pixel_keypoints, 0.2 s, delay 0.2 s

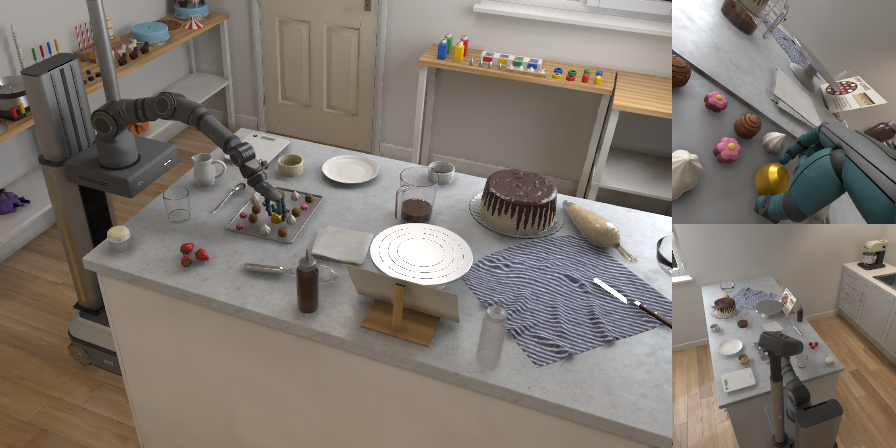R -186 -26 2042, 6 85 52, 77 30 -57, 27, tips 13 12 104, 13 67 105, 5 37 62. Base. Camera 1162, 1 -82 -57

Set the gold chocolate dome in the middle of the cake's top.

R436436501436485500444490502t500500500i500500500m500500501 B500500500
